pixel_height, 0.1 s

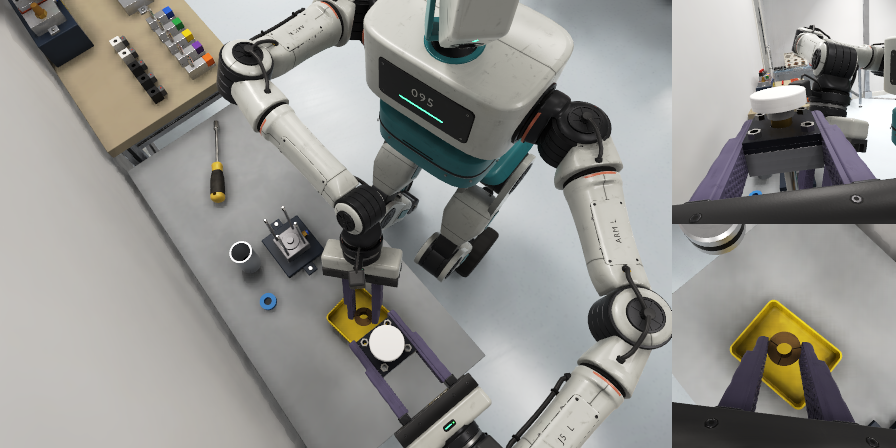R -24 867 165, -2 90 -43, -97 8 21, 35. L -2 680 99, -60 0 80, 80 0 60, 60. Base. Camera 961, -8 92 37, 100 9 0

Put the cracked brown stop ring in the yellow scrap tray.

R363314067500500500492 L375333282500500500490
